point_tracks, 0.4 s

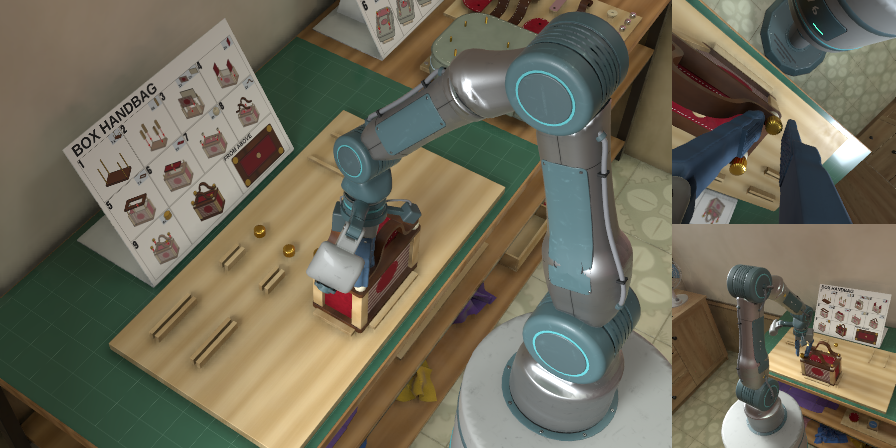R 36 83 1540, -4 75 66, -21 64 -74, 26. Camera 1404, 0 -65 -76
0: (362.3, 218.1, 1.461)
1: (360.7, 265.8, 1.557)
2: (355.2, 285.4, 1.523)

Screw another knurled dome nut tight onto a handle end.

0: (357.4, 219.2, 1.461)
1: (354.8, 267.4, 1.556)
2: (374.0, 281.9, 1.528)
